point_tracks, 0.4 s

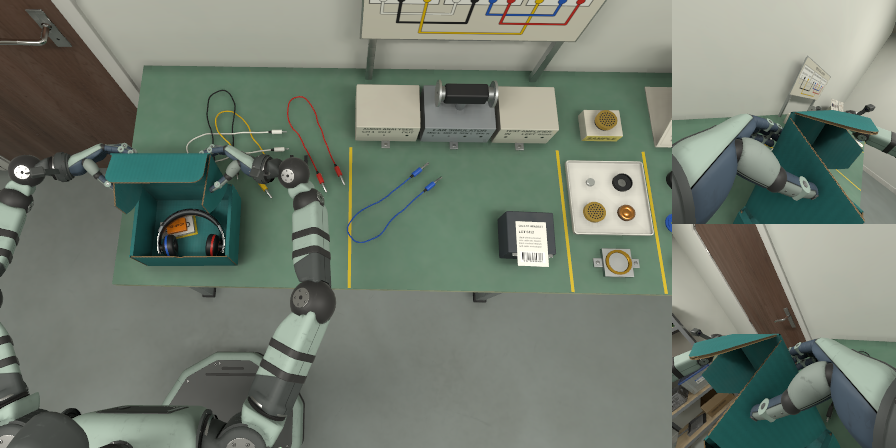R -289 -117 1092, -88 45 14, -41 -87 26, 73, tips 13 -2 105, 18 83 105, 3 83 105, -11 84 102. L -476 -119 1092, 87 47 13, -44 87 -23, 75, tips 13 4 105, 17 -83 105, 3 -83 105, -10 -83 102. Base. Camera 1260, 0 -27 -96
0: (252.1, 145.8, 1.075)
1: (213.6, 188.9, 1.080)
2: (199.6, 154.0, 1.104)
3: (0.013, -0.002, 0.105)
4: (0.018, 0.083, 0.105)
5: (0.003, 0.083, 0.105)
6: (-0.011, 0.084, 0.102)
10: (73.5, 144.0, 1.077)
11: (112.2, 188.2, 1.081)
12: (134.8, 152.8, 1.103)
13: (0.013, 0.004, 0.105)
14: (0.017, -0.083, 0.105)
15: (0.003, -0.083, 0.105)
16: (-0.010, -0.083, 0.102)
base: (0.000, 0.000, 0.000)

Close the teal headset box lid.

0: (253.0, 151.5, 1.070)
1: (215.0, 193.4, 1.083)
2: (201.1, 160.9, 1.099)
3: (0.013, 0.004, 0.106)
4: (0.018, 0.079, 0.106)
5: (0.003, 0.081, 0.105)
6: (-0.011, 0.078, 0.102)
10: (73.1, 150.2, 1.070)
11: (116.1, 190.8, 1.084)
12: (133.3, 160.7, 1.098)
13: (0.013, -0.014, 0.105)
14: (0.017, -0.074, 0.106)
15: (0.003, -0.078, 0.105)
16: (-0.010, -0.079, 0.102)
